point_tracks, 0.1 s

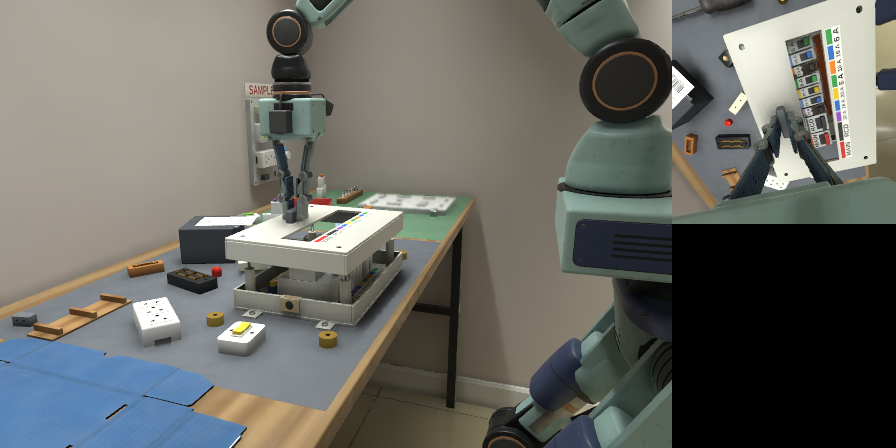R -70 -28 859, 1 97 23, 92 9 -39, 13. Base. Camera 1093, -2 -97 -23
0: (292.4, 136.0, 0.831)
1: (285.9, 206.2, 0.866)
2: (302.9, 207.6, 0.853)
base: (0.000, 0.000, 0.000)

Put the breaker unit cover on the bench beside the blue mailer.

0: (279.8, 125.9, 0.800)
1: (278.1, 199.3, 0.833)
2: (287.8, 200.3, 0.823)
